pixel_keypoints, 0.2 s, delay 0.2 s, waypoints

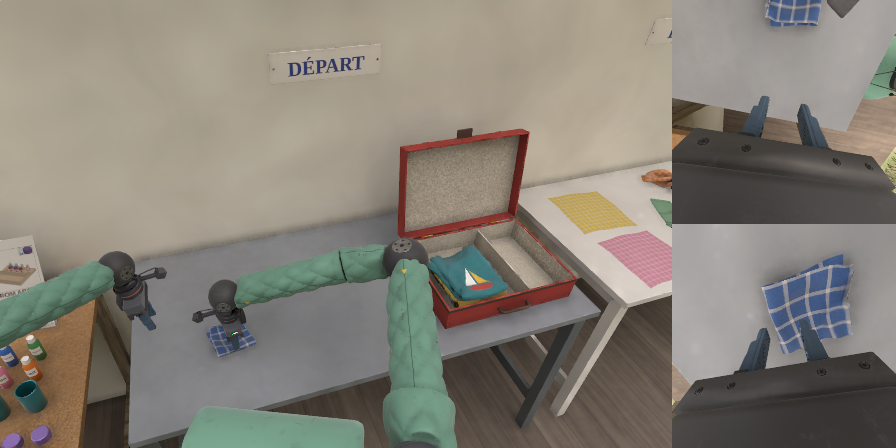R -312 351 1398, -4 74 67, -43 -62 66, 42. L -516 265 1281, 15 74 66, 32 59 -74, 41. Base. Camera 1192, 1 -78 -62

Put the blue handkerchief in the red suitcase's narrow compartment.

R393644514401691513395667513 L296599499316652500315628500 B500500500
